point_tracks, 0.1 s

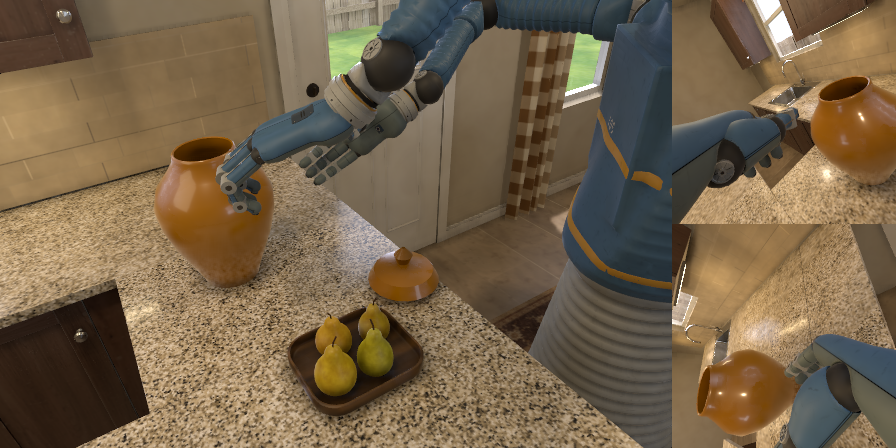R -21 -178 1166, -59 57 -58, -54 26 80, 154, tips 26 -17 196, 37 167 198, 7 168 200, -22 168 194. L -97 -42 878, -12 79 60, 99 3 15, 0, tips 106 -152 127, 41 -130 168, 8 -136 178, -24 -126 169. Camera 756, -7 -84 -54
0: (354.0, 128.8, 1.236)
1: (346.4, 136.6, 1.097)
2: (308.9, 163.3, 1.235)
3: (0.026, -0.017, 0.196)
4: (0.037, 0.167, 0.198)
5: (0.007, 0.168, 0.200)
6: (-0.022, 0.168, 0.194)
10: (285.9, 142.5, 0.807)
11: (287.8, 200.7, 0.880)
12: (277.0, 200.3, 0.877)
13: (0.106, -0.152, 0.127)
14: (0.041, -0.130, 0.168)
15: (0.008, -0.136, 0.178)
16: (-0.024, -0.126, 0.169)

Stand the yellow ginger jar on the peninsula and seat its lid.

0: (354.7, 141.4, 1.244)
1: (342.6, 135.1, 1.100)
2: (306.8, 170.8, 1.232)
4: (0.037, 0.167, 0.199)
10: (266.7, 121.3, 0.848)
11: (270.7, 180.1, 0.917)
12: (260.2, 180.0, 0.913)
15: (0.009, -0.136, 0.177)
